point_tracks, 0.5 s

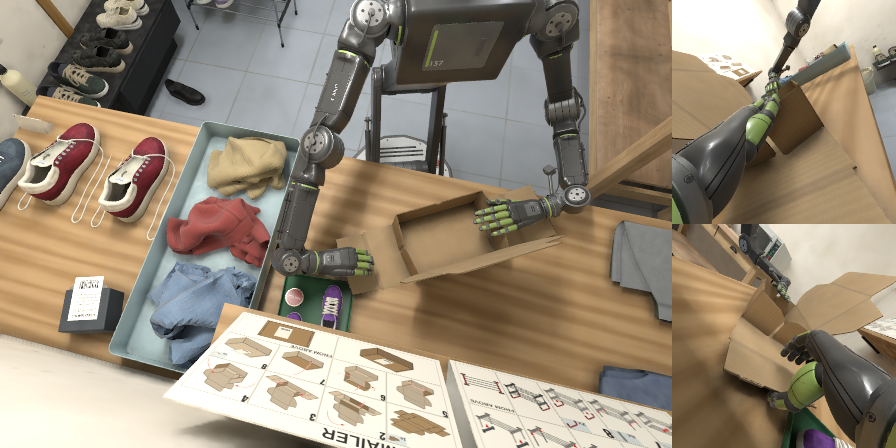R 56 112 1068, 45 31 84, 89 -27 -37, 59, tips 15 10 124, 21 84 125, 4 84 125, -13 85 122, -27 87 109. L 462 -15 1130, -56 32 76, 80 -4 60, 26, tips 49 -107 72, 26 -144 97, 4 -153 102, -18 -145 97, -40 -122 84. Base. Camera 1078, -1 -34 -94
0: (335.7, 251.9, 0.968)
1: (342.1, 265.7, 1.083)
2: (367.5, 259.1, 1.053)
3: (0.015, 0.010, 0.124)
4: (0.021, 0.084, 0.125)
5: (0.004, 0.084, 0.125)
6: (-0.013, 0.085, 0.122)
7: (-0.027, 0.087, 0.109)
10: (527.5, 203.8, 1.039)
11: (493.6, 217.9, 1.144)
12: (485.1, 218.4, 1.116)
13: (0.049, -0.107, 0.072)
14: (0.026, -0.144, 0.097)
15: (0.004, -0.153, 0.102)
16: (-0.018, -0.145, 0.097)
17: (-0.040, -0.122, 0.084)
base: (0.000, 0.000, 0.000)

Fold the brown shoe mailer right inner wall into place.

0: (345.5, 246.7, 0.946)
1: (357.1, 258.4, 1.061)
2: (381.8, 250.1, 1.022)
3: (0.015, 0.010, 0.125)
10: (521.8, 202.9, 1.049)
11: (489.6, 217.6, 1.155)
12: (480.7, 219.4, 1.125)
13: (0.050, -0.104, 0.078)
14: (0.027, -0.143, 0.097)
17: (-0.041, -0.120, 0.086)
